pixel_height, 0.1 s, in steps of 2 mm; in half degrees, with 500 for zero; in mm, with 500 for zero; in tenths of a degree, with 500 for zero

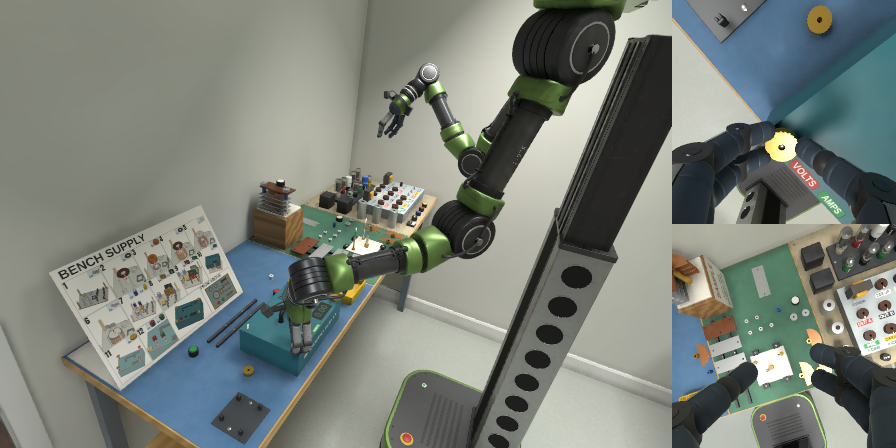R 210 313 1368, -32 93 20, 65 6 75, 42, tips 0 -30 145, 12 29 147, -12 29 146. L -34 659 647, 1 100 -4, -34 4 94, 16, tips 0 17 145, 12 -15 146, -12 -17 146. Base. Camera 1556, 4 46 89, 100 -9 0

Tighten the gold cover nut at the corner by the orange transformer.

R384132621500500500499t500500500i500500500m500500500 L296341449501575500485t500490496i500508497m500507498 B500500500
